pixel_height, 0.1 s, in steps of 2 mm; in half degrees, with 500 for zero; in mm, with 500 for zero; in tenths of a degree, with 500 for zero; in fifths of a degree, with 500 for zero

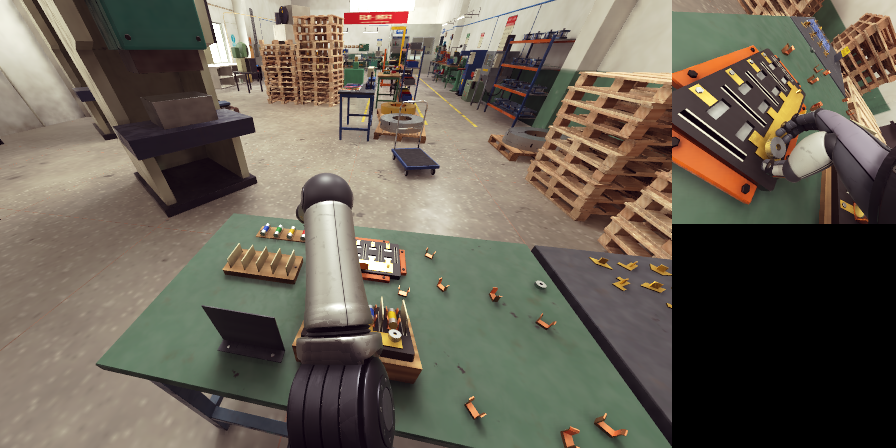R 10 565 538, -1 100 1, 96 1 -27, 35, tips 13 16 104, 20 63 105, 5 63 105, -8 34 52. Base. Head -80 38. Camera 1456, 0 62 79, 100 0 0

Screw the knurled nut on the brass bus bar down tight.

R338256446500429499501t500500500i499500500m500500500r500500503 B500500500
